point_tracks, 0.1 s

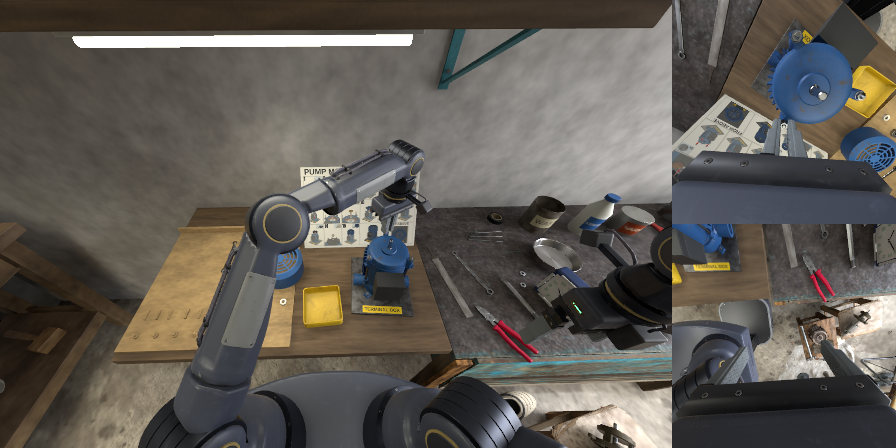R 373 182 384, 0 69 73, 100 -2 2, 104. L 149 11 676, 0 69 72, -87 36 -34, 9. Base. Camera 1576, 0 -69 -73
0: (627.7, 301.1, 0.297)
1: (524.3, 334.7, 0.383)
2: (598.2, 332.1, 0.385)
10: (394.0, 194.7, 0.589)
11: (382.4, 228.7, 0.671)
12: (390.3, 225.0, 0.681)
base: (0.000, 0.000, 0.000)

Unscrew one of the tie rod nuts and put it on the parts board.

0: (628.0, 301.3, 0.297)
1: (524.6, 334.8, 0.383)
2: (598.4, 332.2, 0.385)
10: (394.4, 194.6, 0.589)
11: (385.4, 229.0, 0.670)
12: (388.1, 224.6, 0.682)
